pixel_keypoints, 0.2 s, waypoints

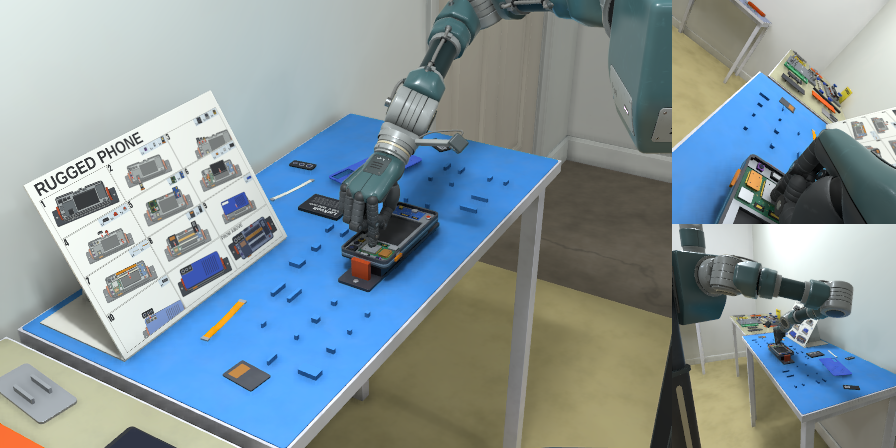R 56 26 1438, -11 94 32, -56 20 -80, 0, tips 21 43 81, 18 44 123, 6 43 75, -10 40 66, -22 39 60. Base. Camera 799, -3 -86 -50

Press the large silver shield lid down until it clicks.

R544424503539528504532532505t501500500i499503501m500500500r500500500l500500500 B500500500
